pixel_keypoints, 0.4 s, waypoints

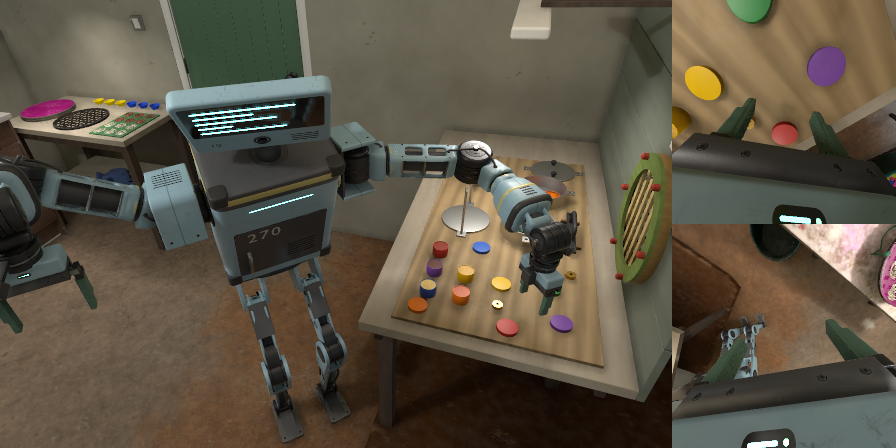R -493 156 778, 7 81 58, -91 29 -29, 110. L 530 202 1188, 7 81 59, 25 56 -79, 76. Base. Camera 973, -7 -81 -58

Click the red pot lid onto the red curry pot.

R188553500 L680577471679648471666607474 B500500500
